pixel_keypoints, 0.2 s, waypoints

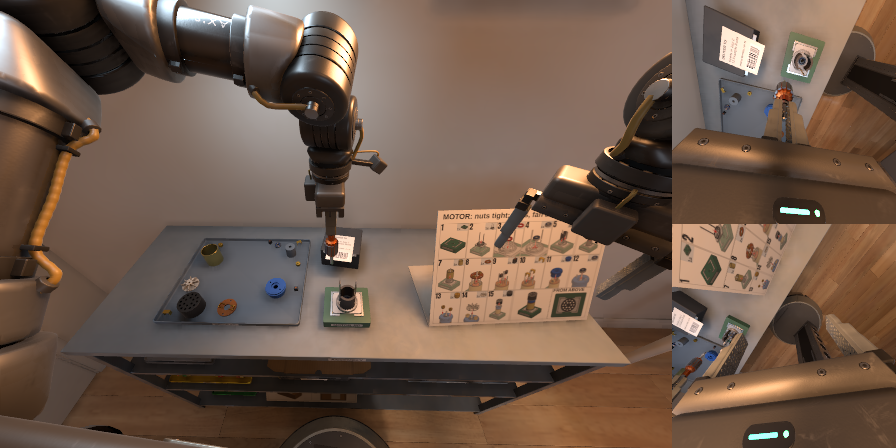R 299 52 313, 0 74 67, 70 48 -53, 110. L -10 6 465, -1 74 68, 0 68 -74, 7. Base. Camera 589, 0 -74 -67

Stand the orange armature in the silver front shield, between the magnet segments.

R787446499 L512439430509523447508511438
